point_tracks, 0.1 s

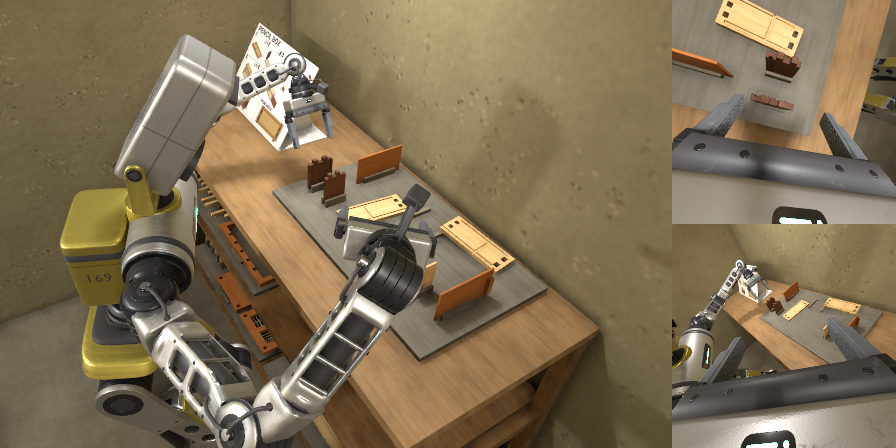R 72 -3 822, 4 -32 95, 98 19 2, 110. L -64 -241 1544, 23 93 28, -81 34 -48, 104. Base. Camera 1014, 5 -76 -65
0: (385.9, 250.0, 0.709)
1: (340.3, 212.7, 0.821)
2: (424.5, 229.1, 0.823)
10: (302.1, 95.8, 1.511)
11: (294.0, 143.9, 1.514)
12: (330.1, 132.4, 1.574)
base: (0.000, 0.000, 0.000)

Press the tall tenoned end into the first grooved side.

0: (386.0, 250.1, 0.709)
1: (340.3, 212.7, 0.821)
2: (424.5, 229.1, 0.823)
10: (306.7, 101.5, 1.532)
11: (296.4, 148.7, 1.545)
12: (332.9, 137.3, 1.600)
